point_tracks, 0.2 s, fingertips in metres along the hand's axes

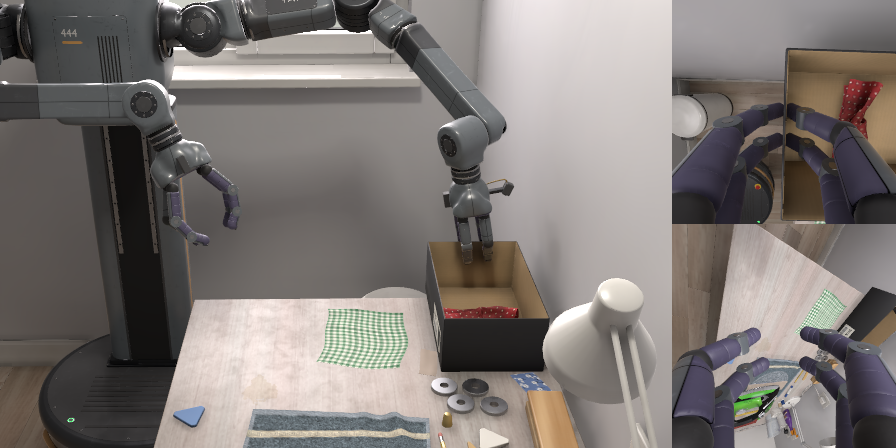R -230 9 1624, 44 87 23, 84 -49 25, 49, tips 22 -38 176, 22 30 175, -22 30 175, -22 -30 175. L 301 64 1836, 18 88 43, 1 43 -90, 0, tips 22 9 176, 22 -8 176, -22 -8 175, -22 8 175. Camera 1687, -1 -90 -43
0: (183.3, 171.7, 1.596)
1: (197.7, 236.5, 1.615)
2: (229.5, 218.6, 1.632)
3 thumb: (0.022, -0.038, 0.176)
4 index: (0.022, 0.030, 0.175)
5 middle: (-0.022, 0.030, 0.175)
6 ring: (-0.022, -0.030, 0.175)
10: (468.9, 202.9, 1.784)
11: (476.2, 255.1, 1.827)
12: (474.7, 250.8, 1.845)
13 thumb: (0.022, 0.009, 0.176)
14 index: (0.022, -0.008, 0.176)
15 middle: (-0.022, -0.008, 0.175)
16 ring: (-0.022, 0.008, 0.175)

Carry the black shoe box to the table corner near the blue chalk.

0: (194.7, 180.9, 1.605)
1: (215.6, 242.9, 1.621)
2: (241.0, 226.2, 1.638)
3 thumb: (0.022, -0.029, 0.175)
4 index: (0.022, 0.022, 0.173)
5 middle: (-0.022, 0.022, 0.173)
6 ring: (-0.022, -0.022, 0.173)
10: (470.5, 200.8, 1.781)
11: (476.3, 253.3, 1.825)
12: (474.8, 248.9, 1.843)
13 thumb: (0.022, -0.007, 0.168)
14 index: (0.022, 0.017, 0.164)
15 middle: (-0.022, 0.013, 0.165)
16 ring: (-0.022, -0.012, 0.164)
